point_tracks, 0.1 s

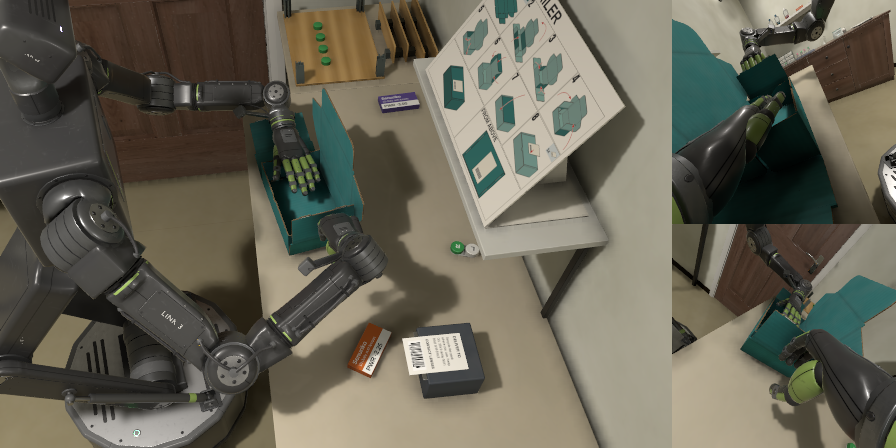R -14 50 1325, -10 41 91, -29 -89 36, 40, tips 15 19 125, 21 74 126, 4 74 125, -12 75 121, -27 77 109. L -124 -94 1538, -3 92 40, -39 -38 84, 30, tips 56 -104 75, 26 -143 97, 4 -153 102, -17 -145 97, -40 -123 85. Base. Camera 1184, 2 -60 -80
0: (334.5, 223.6, 1.216)
1: (332.7, 259.6, 1.314)
2: (324.6, 234.1, 1.335)
3: (0.015, 0.019, 0.125)
4: (0.021, 0.074, 0.126)
5: (0.004, 0.074, 0.125)
6: (-0.012, 0.075, 0.121)
7: (-0.027, 0.077, 0.109)
10: (284.3, 137.0, 1.491)
11: (281.3, 181.3, 1.559)
12: (287.9, 187.9, 1.518)
13: (0.056, -0.104, 0.075)
14: (0.026, -0.143, 0.097)
15: (0.004, -0.153, 0.102)
16: (-0.017, -0.145, 0.097)
17: (-0.040, -0.123, 0.085)
base: (0.000, 0.000, 0.000)

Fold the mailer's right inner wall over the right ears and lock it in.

0: (330.8, 215.2, 1.224)
1: (328.5, 248.7, 1.326)
2: (320.6, 222.8, 1.345)
4: (0.021, 0.074, 0.125)
5: (0.004, 0.075, 0.125)
7: (-0.028, 0.077, 0.109)
10: (284.9, 138.6, 1.496)
11: (280.6, 182.9, 1.564)
12: (287.5, 189.5, 1.522)
13: (0.058, -0.103, 0.075)
14: (0.026, -0.144, 0.097)
15: (0.004, -0.153, 0.101)
